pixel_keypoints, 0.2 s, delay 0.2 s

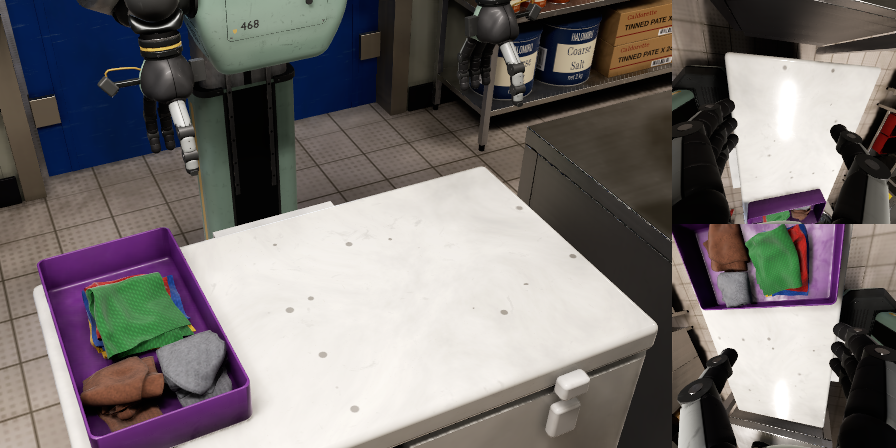R -234 -109 1257, 9 90 42, -41 -35 84, 110, tips 0 -65 145, 23 63 147, 0 63 147, -23 63 146. L 276 -237 1455, 10 89 44, 41 37 -83, 110, tips 0 65 145, 23 -63 146, 0 -63 147, -23 -63 146. Base. Camera 1780, 0 -80 -60

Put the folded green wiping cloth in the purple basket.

done
